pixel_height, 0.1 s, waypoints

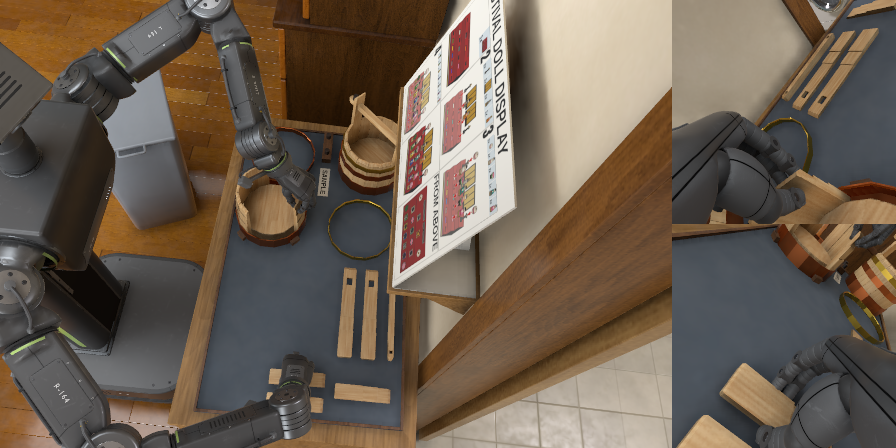R -23 1159 231, -1 100 0, 8 0 100, 30, tips 12 17 104, 20 59 105, 6 60 105, -8 34 56, -17 33 50. L -17 1059 593, 2 100 -2, -92 2 40, 5, tips 13 -28 104, 20 -46 106, 5 -47 105, -9 -36 47, -18 -35 42. Base. Camera 1183, 6 89 46, 100 -6 0

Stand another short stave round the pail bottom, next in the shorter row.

R290376023501500499485t500505500i499498500m500498500r500500499l500500500 L298205123500500500507t500504500i500495500m500495500r500500500l500500500 B500500500
